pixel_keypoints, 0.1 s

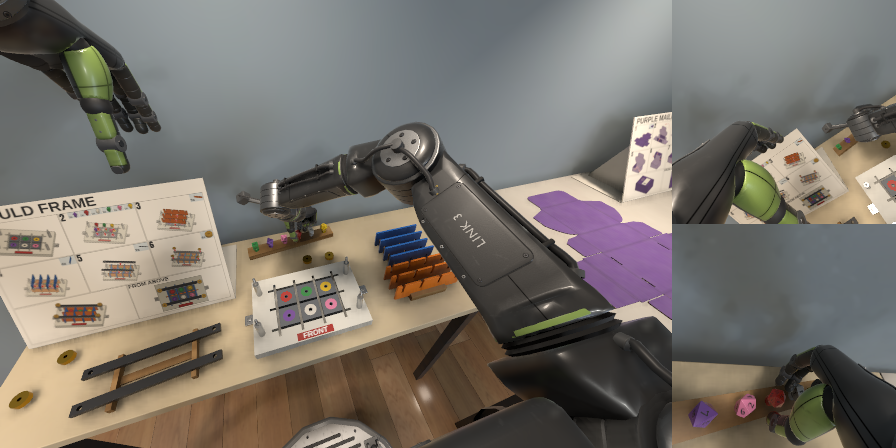R -113 26 711, 0 75 66, 28 -64 72, 32, tips 15 23 124, 24 71 125, 6 71 125, -10 40 66, -21 39 60. L -245 -103 288, 0 74 68, 29 65 -70, 96, tips 15 12 123, 21 -106 124, 4 -106 125, -13 -107 122, -28 -104 102. Base. Camera 543, 0 -74 -68

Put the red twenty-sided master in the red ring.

R457464501460519506464505496t500506500i500495500m500495500r500500500l500500500 L223174502283406501313349501 B500500500
